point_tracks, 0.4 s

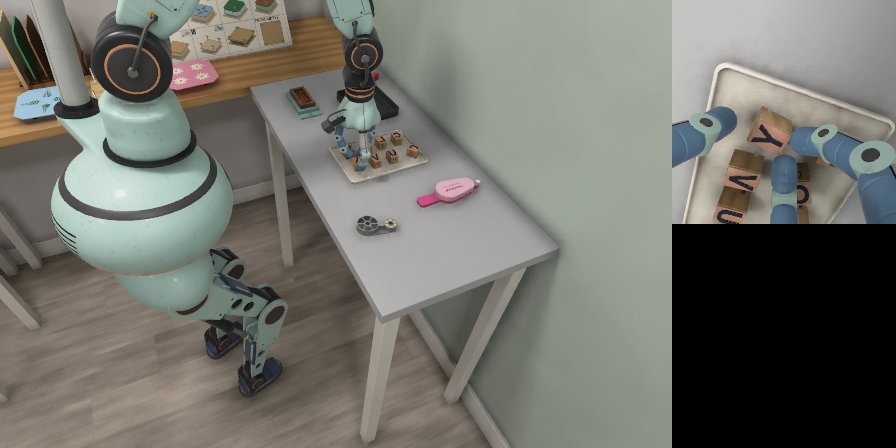R 47 -162 1022, -1 68 73, -23 -71 66, 31, tips 0 -43 146, 12 7 147, -12 7 147. Base. Camera 1469, 1 -69 -73
0: (357.8, 107.0, 0.935)
1: (358.5, 159.3, 1.006)
2: (352.8, 146.0, 1.039)
3: (0.000, -0.043, 0.146)
4: (0.012, 0.007, 0.147)
5: (-0.012, 0.007, 0.147)
base: (0.000, 0.000, 0.000)

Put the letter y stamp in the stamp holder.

0: (358.1, 107.7, 0.933)
1: (358.8, 160.1, 1.004)
2: (352.9, 146.6, 1.038)
4: (0.011, 0.007, 0.147)
5: (-0.011, 0.007, 0.147)
